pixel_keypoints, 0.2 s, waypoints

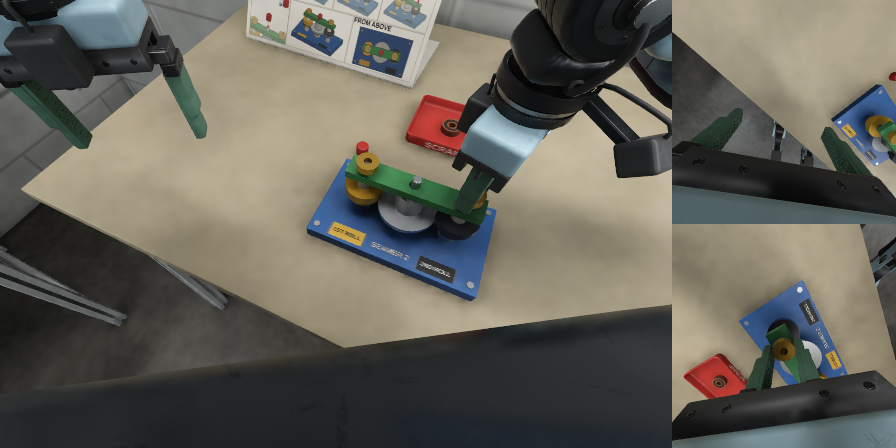R 159 -37 351, 1 51 86, -68 64 -37, 28. L -205 -99 315, 0 50 86, 99 -11 6, 110. Camera 408, 0 -50 -86

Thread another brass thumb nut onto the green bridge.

R689325507646443494622463518 L207159501
